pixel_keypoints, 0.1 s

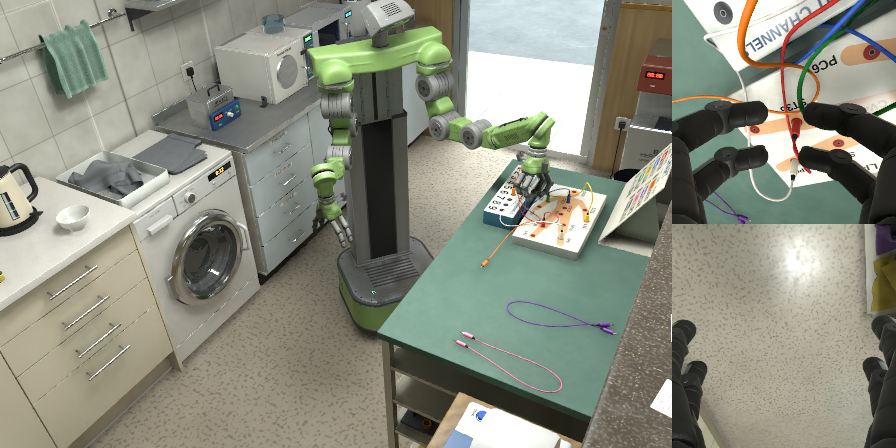R -14 38 2199, 12 80 59, 71 36 -61, 126, tips 18 -74 147, 18 74 147, -18 74 147, -18 -74 147. L 678 -94 2082, 2 92 40, 91 -18 38, 22, tips 18 20 131, 18 -19 131, -18 -19 131, -18 19 131. Base. Camera 2111, -9 -81 -57

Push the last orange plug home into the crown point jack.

R491474500t500500500i500500500m500500500r500500500 L692422488692472485684473489t500499500i500499501m500500500r500500500 B500500500
